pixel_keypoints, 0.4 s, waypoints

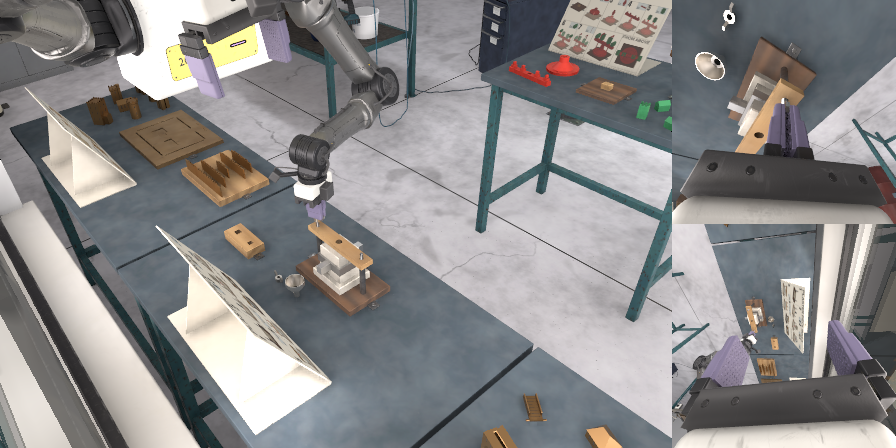R -109 -188 684, 19 78 60, -70 53 -47, 94. L -48 -29 1422, 7 79 61, 51 -55 66, 3. Base. Camera 1016, -6 -79 -61

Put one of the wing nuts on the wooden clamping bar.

R377124500 L475422502481479500478485503 B500500500
